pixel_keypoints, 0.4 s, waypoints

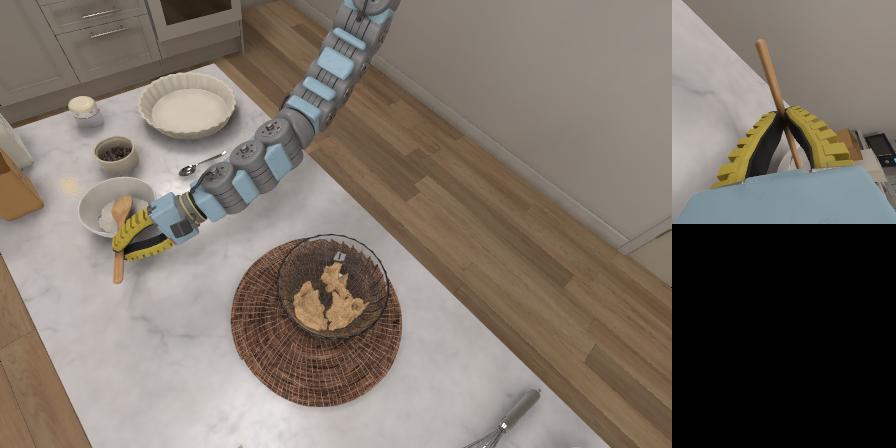R -396 48 648, -85 52 -11, -32 -66 -68, 4. Base. Camera 720, 13 -54 -83

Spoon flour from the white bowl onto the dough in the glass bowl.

R348459444279506386273491400 B500500500
